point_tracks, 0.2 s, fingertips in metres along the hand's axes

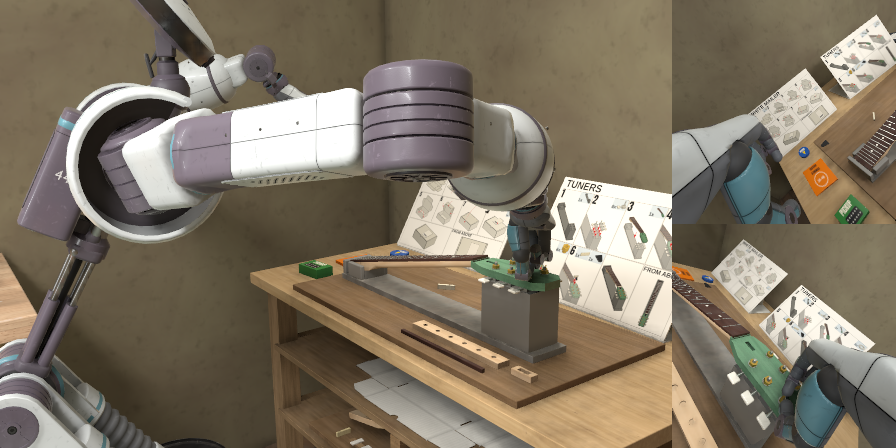R 358 98 1278, 7 96 28, 57 -27 78, 0, tips 23 43 133, 27 71 136, 9 54 88. L -74 -215 1881, 4 97 23, -94 12 -33, 42, tips 22 -16 147, 21 -101 148, 9 -55 93. Base. Camera 566, -4 -97 -23
0: (528.9, 213.6, 1.244)
1: (526.6, 277.8, 1.270)
2: (530.4, 274.2, 1.286)
3 thumb: (0.023, 0.043, 0.133)
4 index: (0.027, 0.071, 0.136)
5 middle: (0.009, 0.054, 0.088)
10: (305.4, 99.3, 1.854)
11: (297.0, 145.0, 1.871)
12: (318.5, 143.1, 1.891)
13 thumb: (0.022, -0.016, 0.147)
14 index: (0.021, -0.101, 0.148)
15 middle: (0.009, -0.055, 0.093)
base: (0.000, 0.000, 0.000)

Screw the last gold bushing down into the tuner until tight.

0: (528.0, 213.6, 1.244)
1: (525.6, 277.8, 1.270)
2: (531.1, 274.5, 1.284)
3 thumb: (0.026, 0.060, 0.125)
4 index: (0.030, 0.056, 0.127)
5 middle: (0.009, 0.054, 0.084)
10: (305.4, 99.4, 1.854)
11: (297.0, 145.0, 1.871)
12: (318.5, 143.2, 1.891)
13 thumb: (0.021, -0.016, 0.147)
15 middle: (0.009, -0.055, 0.092)
